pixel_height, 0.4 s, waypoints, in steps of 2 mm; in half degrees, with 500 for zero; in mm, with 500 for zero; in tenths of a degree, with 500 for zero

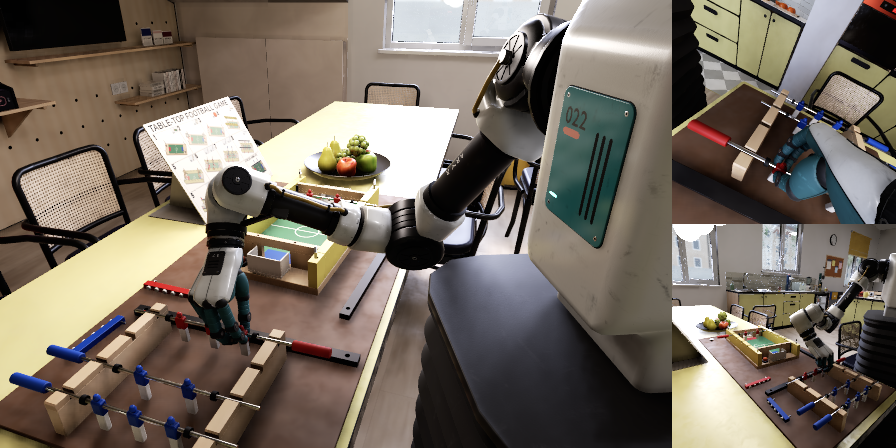R -151 469 551, 23 97 -8, -31 0 -95, 6, tips 15 36 124, 23 57 125, 6 57 125, -10 40 62, -21 40 56. Base. Camera 1286, 0 45 90, 100 0 0

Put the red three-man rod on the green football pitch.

R238318422500500500494t502515495i498491497m500491496r500501495l500501497 B500500500
